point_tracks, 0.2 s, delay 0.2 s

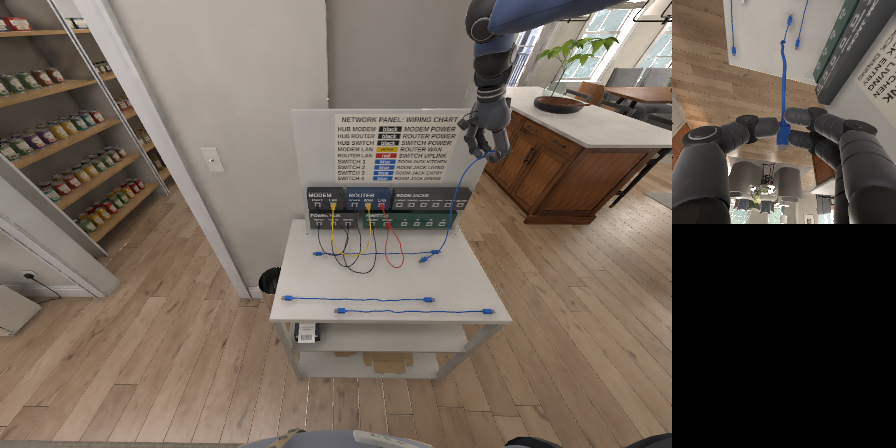R 454 -203 676, 38 64 67, -17 -66 73, 6, tips 0 -17 158, 15 9 160, -15 15 160. Base. Head 0 42. Camera 811, 0 -74 -67
0: (488.2, 117.9, 0.596)
1: (488.2, 157.7, 0.667)
2: (482.4, 153.9, 0.686)
3: (0.000, -0.017, 0.158)
4: (0.015, 0.009, 0.160)
5: (-0.015, 0.015, 0.160)
base: (0.000, 0.000, 0.000)
head: (0.000, 0.734)

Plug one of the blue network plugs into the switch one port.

0: (495.4, 102.8, 0.569)
1: (493.8, 145.6, 0.642)
2: (489.0, 142.8, 0.656)
3: (0.000, 0.000, 0.148)
4: (0.015, -0.005, 0.152)
5: (-0.015, 0.001, 0.153)
head: (0.002, 0.733)
